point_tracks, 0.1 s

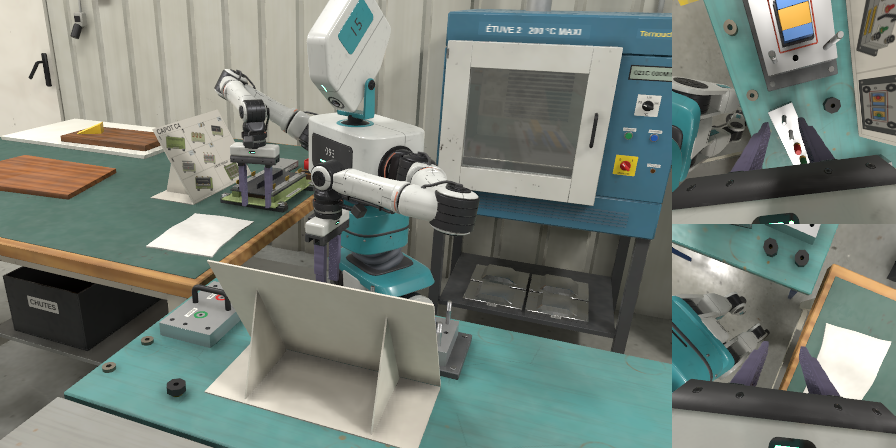R -226 -62 1662, -2 93 36, -98 -8 17, 57. L -20 133 1379, -1 93 37, -46 32 -83, 52. Base. Camera 1622, 1 -93 -37
0: (254.2, 160.2, 1.618)
1: (268.7, 202.1, 1.655)
2: (242.6, 200.1, 1.668)
10: (326.9, 232.5, 1.335)
11: (319.1, 285.6, 1.349)
12: (333.6, 273.4, 1.409)
base: (0.000, 0.000, 0.000)

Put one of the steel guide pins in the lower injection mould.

0: (254.2, 160.2, 1.618)
1: (268.6, 202.2, 1.655)
2: (242.6, 200.1, 1.668)
10: (327.0, 233.3, 1.335)
11: (322.0, 283.9, 1.361)
12: (330.9, 276.4, 1.398)
